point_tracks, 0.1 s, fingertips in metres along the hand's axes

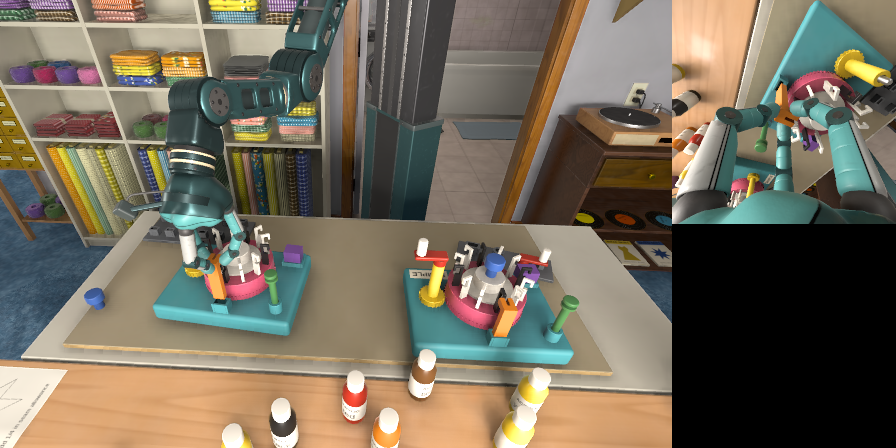R -200 59 589, 0 80 60, 16 -59 79, 16, tips 0 -14 151, 15 9 151, -15 9 151. Base. Camera 559, 0 -80 -59
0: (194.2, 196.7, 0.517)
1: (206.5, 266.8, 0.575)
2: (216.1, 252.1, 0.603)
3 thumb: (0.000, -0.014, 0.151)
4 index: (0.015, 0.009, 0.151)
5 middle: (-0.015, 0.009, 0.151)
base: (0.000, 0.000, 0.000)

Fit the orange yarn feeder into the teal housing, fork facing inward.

0: (192.6, 200.2, 0.515)
1: (207.9, 266.3, 0.580)
2: (213.4, 257.5, 0.596)
3 thumb: (0.000, 0.000, 0.143)
4 index: (-0.016, -0.002, 0.130)
5 middle: (0.016, -0.002, 0.130)
